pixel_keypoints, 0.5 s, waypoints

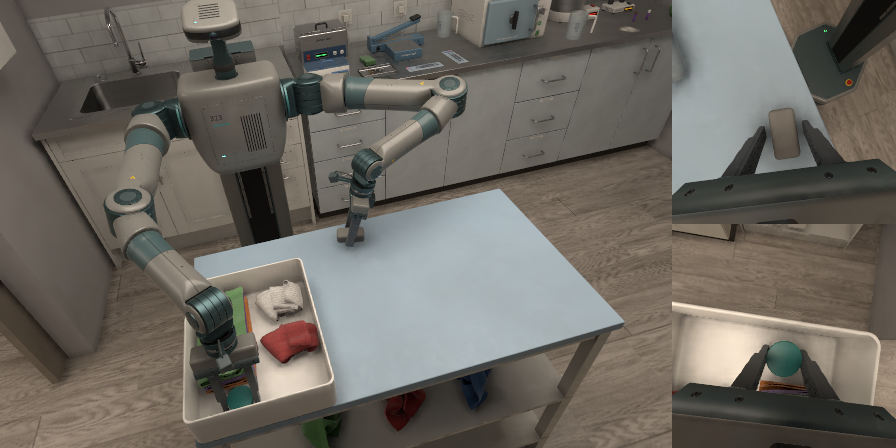R -205 389 933, 14 87 46, -96 23 -14, 55. L 42 31 1330, -17 74 65, 1 -66 75, 67. Base. Camera 1761, -7 -75 -66

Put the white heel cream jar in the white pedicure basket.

R393705501422758499390772500 L520469500512502497513527502 B500500500
